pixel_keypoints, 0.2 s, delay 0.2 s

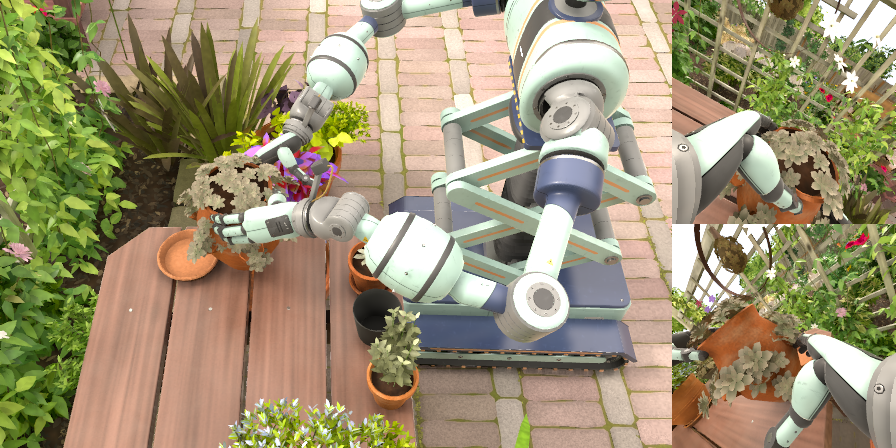R -122 -58 1340, 13 95 -29, -99 12 -5, 96, tips 15 -36 107, 21 130 107, 4 130 108, -12 131 105. L -155 -36 1188, -39 -29 87, 87 -43 25, 96, tips 10 4 124, 19 -111 120, 2 -110 124, -14 -109 121. Camera 1738, 0 -61 -79

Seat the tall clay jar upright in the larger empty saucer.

R415366500447444499389451500t500500500i508498500m500500500r500500499 L402486499413437497358471502t507476502i502512504m503511501r499506502
